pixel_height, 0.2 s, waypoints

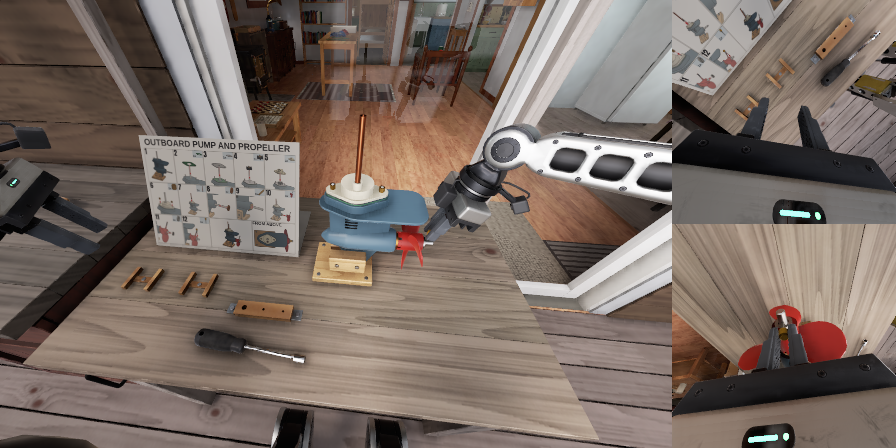R 209 357 334, -27 96 5, -11 3 -99, 12. L -407 276 250, 31 94 14, 42 0 -91, 42. Base. Head 5 45. Camera 509, 0 71 71, 100 0 0

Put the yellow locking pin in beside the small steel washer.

R430233145500500500488 L089234234 B500500500
